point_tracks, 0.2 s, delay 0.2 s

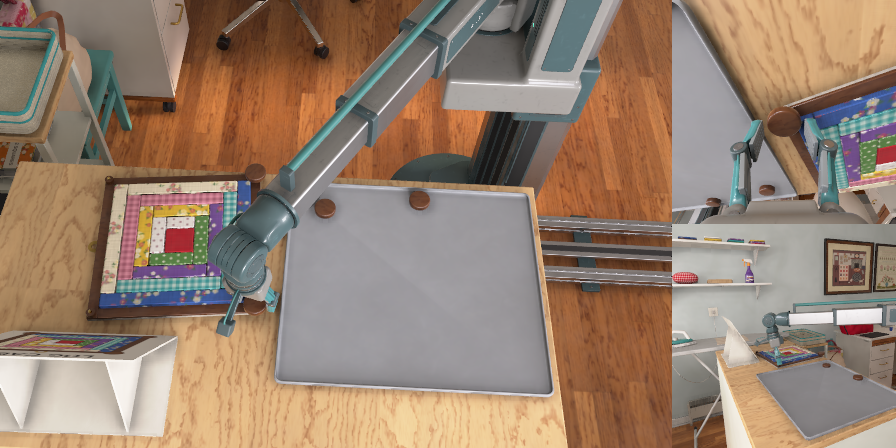R -149 138 1304, 2 40 91, -96 -26 13, 52. Camera 1220, 3 -54 -84
0: (245.9, 276.2, 1.194)
1: (272.9, 303.5, 1.299)
2: (236.0, 292.6, 1.308)

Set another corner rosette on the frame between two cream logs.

0: (278.6, 248.4, 1.197)
1: (302.8, 277.0, 1.303)
2: (265.2, 267.9, 1.311)
